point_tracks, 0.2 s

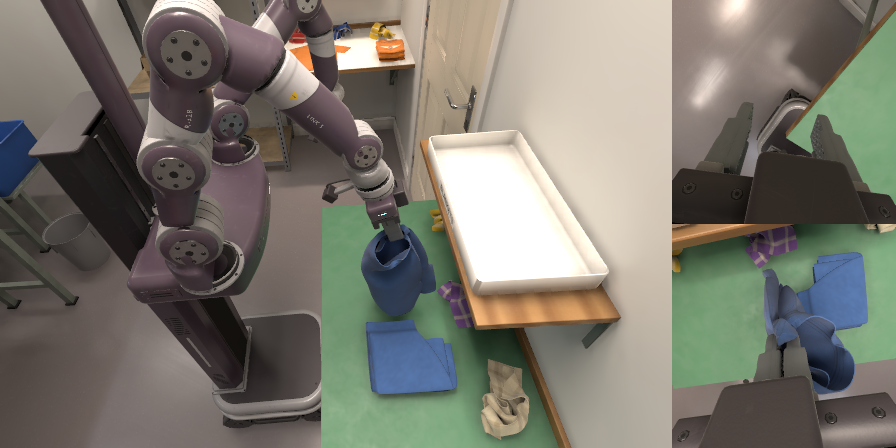R 117 15 739, 37 62 69, 3 73 -68, 7. L 24 -220 1211, 17 63 76, 45 63 -63, 59. Base. Camera 1653, -7 -68 -73
0: (376.3, 189.5, 0.656)
1: (392.6, 225.7, 0.748)
2: (394.5, 235.7, 0.730)
10: (336.2, 125.6, 1.120)
11: (348.1, 162.3, 1.186)
12: (336.9, 149.8, 1.236)
base: (0.000, 0.000, 0.000)

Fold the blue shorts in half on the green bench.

0: (376.6, 189.9, 0.656)
1: (393.4, 227.0, 0.746)
2: (395.0, 236.1, 0.729)
10: (336.2, 125.5, 1.121)
11: (348.1, 162.3, 1.187)
12: (336.9, 149.8, 1.236)
